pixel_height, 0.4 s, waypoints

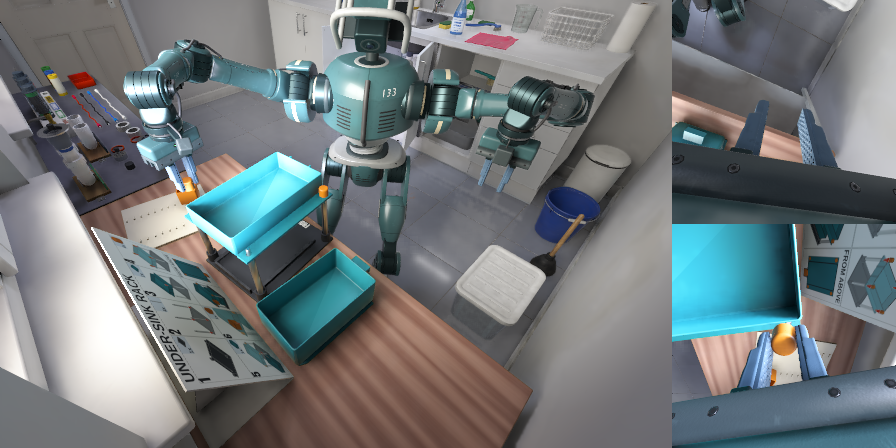R -338 439 567, -3 100 2, -55 0 -84, 25. L 372 464 594, 0 100 1, 82 0 -57, 33. Base. Camera 742, 0 71 70, 100 0 0

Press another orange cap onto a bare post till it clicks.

R186196245498509498489 L491182278 B500500500
